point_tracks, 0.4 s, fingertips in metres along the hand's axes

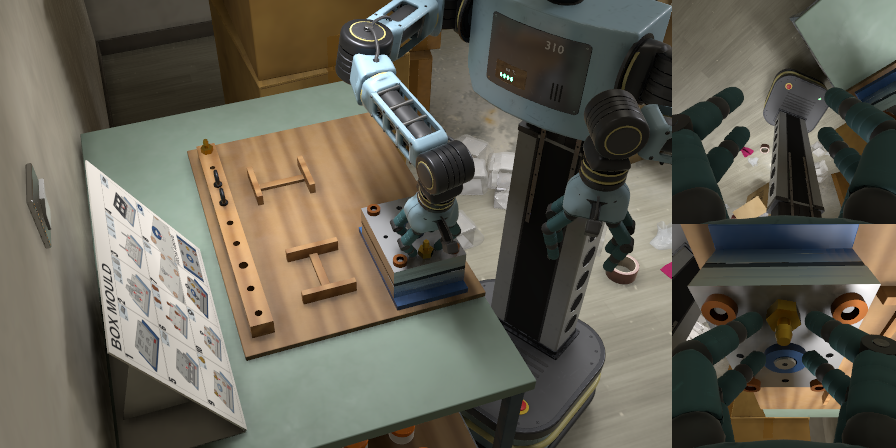R 150 26 1321, -5 50 87, -95 23 -19, 31, tips 18 -24 131, 19 24 131, -19 24 131, -19 -24 131. L 358 36 1103, 4 73 69, -94 -21 27, 61, tips 19 39 131, 19 -39 131, -19 -38 131, -19 38 131. Base. Camera 1037, -4 -73 -68
0: (432.9, 201.8, 1.217)
1: (435.3, 234.3, 1.326)
2: (407.7, 241.2, 1.317)
3 thumb: (0.018, -0.024, 0.131)
4 index: (0.019, 0.024, 0.131)
5 middle: (-0.019, 0.024, 0.131)
6 ring: (-0.019, -0.024, 0.131)
10: (598.8, 184.5, 1.021)
11: (553.8, 241.5, 1.114)
12: (611.2, 253.7, 1.092)
13 thumb: (0.019, 0.039, 0.131)
14 index: (0.019, -0.039, 0.131)
15 middle: (-0.019, -0.038, 0.131)
16 ring: (-0.019, 0.038, 0.131)
base: (0.000, 0.000, 0.000)

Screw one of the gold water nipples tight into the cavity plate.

0: (440.8, 195.5, 1.229)
1: (417.4, 234.1, 1.329)
2: (413.7, 252.1, 1.298)
3 thumb: (0.018, -0.019, 0.130)
4 index: (0.019, 0.018, 0.130)
5 middle: (-0.019, 0.018, 0.130)
6 ring: (-0.019, -0.019, 0.130)
10: (598.7, 184.6, 1.021)
11: (553.6, 241.6, 1.115)
12: (611.3, 253.8, 1.092)
